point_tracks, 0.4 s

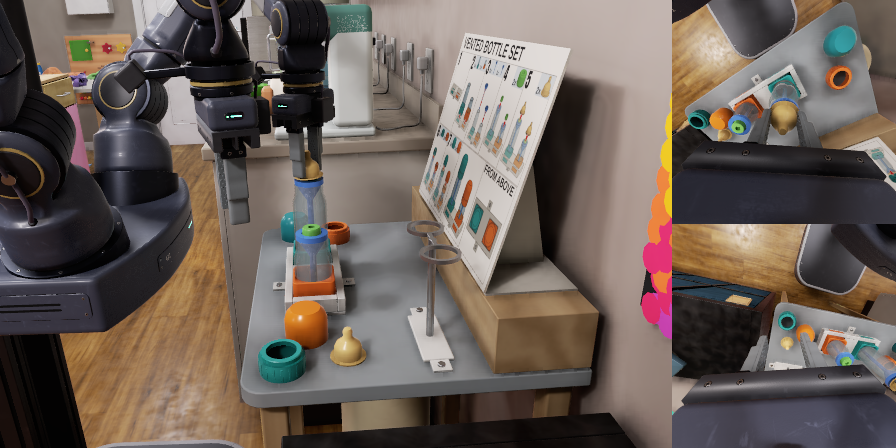R -112 -21 623, 3 93 36, -35 -33 88, 46. L -47 -94 927, 3 94 35, 52 -31 79, 36. Base. Camera 432, -3 -93 -36
0: (221.7, 93.3, 0.579)
1: (239.2, 212.9, 0.594)
2: (227.7, 195.0, 0.652)
10: (302.5, 91.4, 0.885)
11: (315.7, 161.9, 0.949)
12: (296.4, 169.8, 0.905)
base: (0.000, 0.000, 0.000)

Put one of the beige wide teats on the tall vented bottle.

0: (222.0, 93.4, 0.579)
1: (239.5, 213.1, 0.594)
2: (228.0, 195.2, 0.652)
10: (302.6, 95.0, 0.887)
11: (315.5, 165.1, 0.951)
12: (296.6, 173.1, 0.907)
